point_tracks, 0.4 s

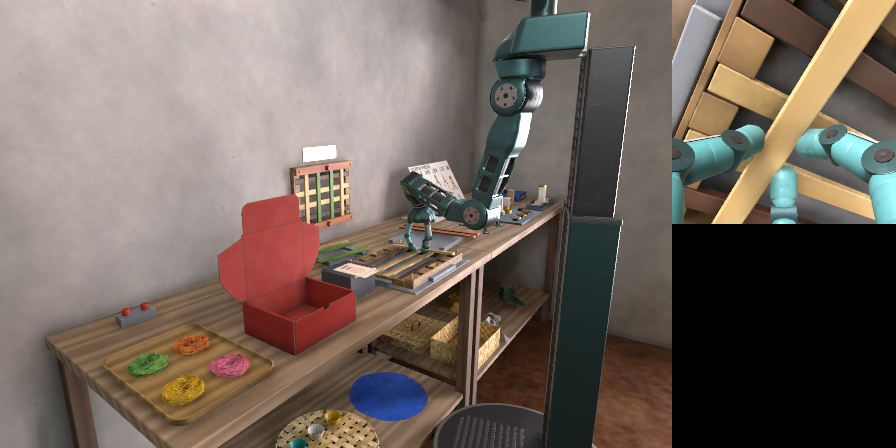R 303 85 1535, 0 99 13, -65 9 -76, 22, tips 0 -23 152, 15 9 151, -15 9 151. Base. Camera 492, -3 -97 -23
0: (420.6, 213.4, 1.520)
1: (422.5, 245.9, 1.551)
2: (416.7, 247.5, 1.519)
3: (0.000, -0.023, 0.152)
4: (0.015, 0.009, 0.151)
5: (-0.015, 0.009, 0.151)
base: (0.000, 0.000, 0.000)

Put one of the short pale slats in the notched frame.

0: (420.1, 214.2, 1.522)
1: (420.7, 246.9, 1.548)
2: (416.9, 247.9, 1.528)
3: (0.000, -0.013, 0.148)
4: (0.014, 0.002, 0.149)
5: (-0.014, 0.002, 0.150)
